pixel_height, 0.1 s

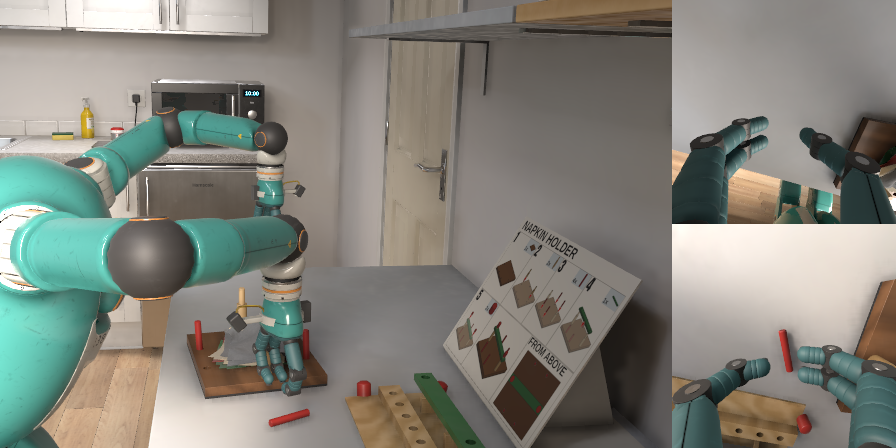R -70 499 1072, 0 100 0, -48 0 88, 26, tips 0 -22 130, 12 21 131, -12 21 131. L -137 415 1629, -1 100 0, 44 1 -90, 34, tips 0 26 146, 12 -25 147, -12 -25 146. Base. Camera 559, 1 22 98, 100 -3 0

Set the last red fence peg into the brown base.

R280393050500493500499t500500500i500500500m500500500 L268243144500500500501t500500500i500500500m500500500
